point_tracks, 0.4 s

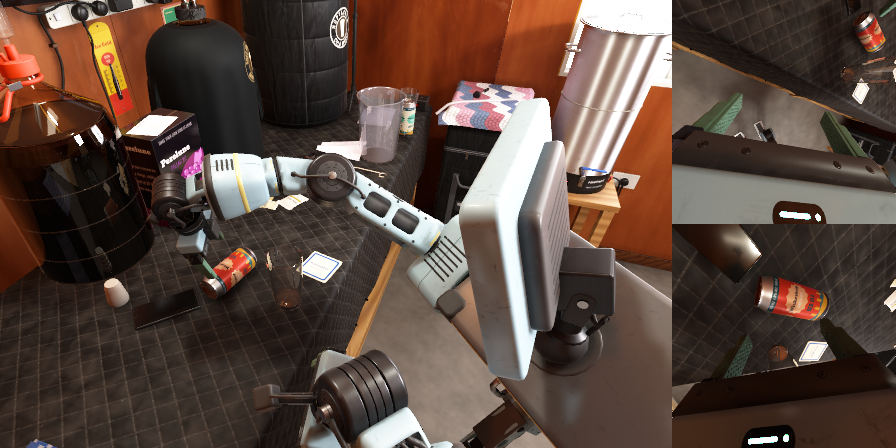R -282 71 971, 17 59 79, -1 -80 60, 96. L -38 261 599, -31 43 85, 22 -84 50, 110. Camera 789, 0 -79 -61
0: (190.5, 223.1, 0.876)
1: (209.1, 275.4, 0.936)
2: (217.4, 233.1, 1.006)
10: (334.2, 399.7, 0.497)
11: (319.5, 360.4, 0.632)
12: (296.7, 456.7, 0.566)

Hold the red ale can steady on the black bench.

0: (187.1, 230.6, 0.896)
1: (224.0, 270.3, 0.971)
2: (206.7, 234.5, 1.029)
10: (334.3, 399.9, 0.497)
11: (319.6, 360.5, 0.631)
12: (296.8, 456.8, 0.566)
